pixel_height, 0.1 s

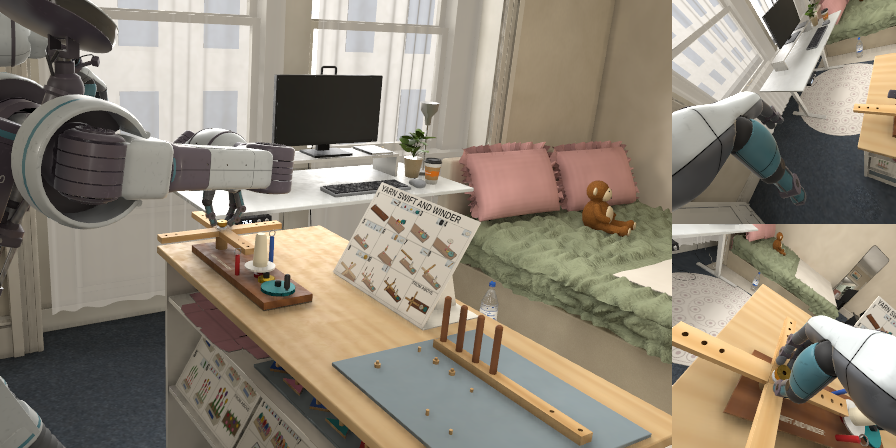R -300 640 2060, 1 100 -1, 88 0 47, 28, tips 21 32 153, 34 80 155, 9 81 154. L -687 373 2093, 0 100 0, -19 0 -98, 119, tips 21 14 152, 30 -130 154, 6 -130 154. Base. Camera 755, 2 29 96, 100 -7 0

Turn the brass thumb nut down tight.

R221219114501442501506t499497500i500504500m500504500 L093120382500500500500 B500500500
